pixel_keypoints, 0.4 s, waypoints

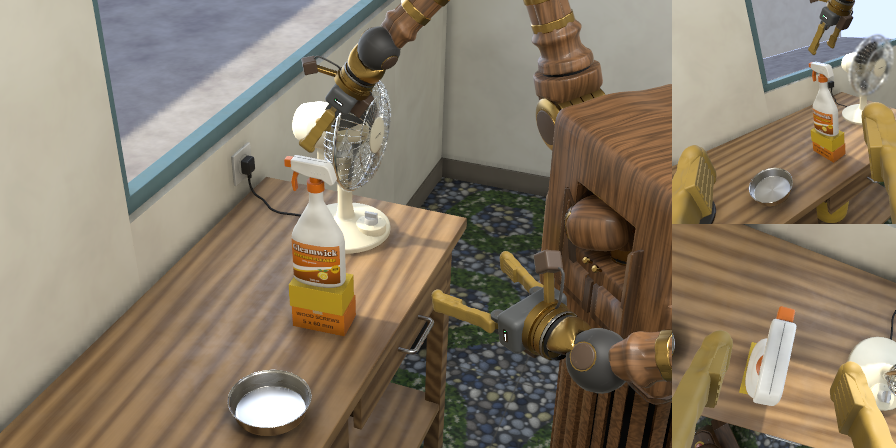R -34 -166 1691, -51 61 61, 34 -51 79, 70. L 179 76 1206, -55 -37 75, 82 -41 40, 100. Camera 1190, -3 -85 -53

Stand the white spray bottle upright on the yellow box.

done
